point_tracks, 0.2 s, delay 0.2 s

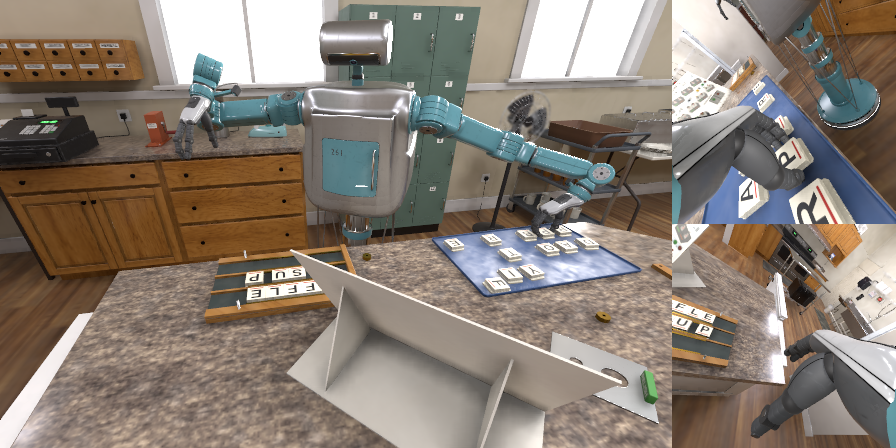R -378 -210 866, 1 88 48, -34 45 -83, 96, tips 15 -12 123, 21 106 124, 4 106 125. L 701 23 1041, -2 88 47, 98 -7 17, 42, tips 15 -18 125, 21 -75 126, 4 -74 125. Base. Camera 542, -1 -88 -48
0: (190.5, 102.5, 0.809)
1: (214.0, 143.2, 0.914)
2: (184.9, 153.5, 0.818)
3: (0.015, -0.012, 0.123)
4: (0.021, 0.106, 0.124)
5: (0.004, 0.106, 0.125)
10: (555.6, 197.0, 0.985)
11: (550.9, 229.1, 1.047)
12: (534.9, 230.4, 1.036)
13: (0.015, -0.018, 0.125)
14: (0.021, -0.075, 0.126)
15: (0.004, -0.074, 0.125)
base: (0.000, 0.000, 0.000)

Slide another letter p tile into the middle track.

0: (190.7, 102.5, 0.808)
1: (214.1, 143.2, 0.914)
2: (185.1, 153.5, 0.818)
10: (555.8, 195.8, 0.983)
11: (548.7, 228.2, 1.044)
12: (537.5, 229.2, 1.036)
13: (0.017, -0.047, 0.116)
14: (0.021, -0.056, 0.121)
15: (0.005, -0.066, 0.122)
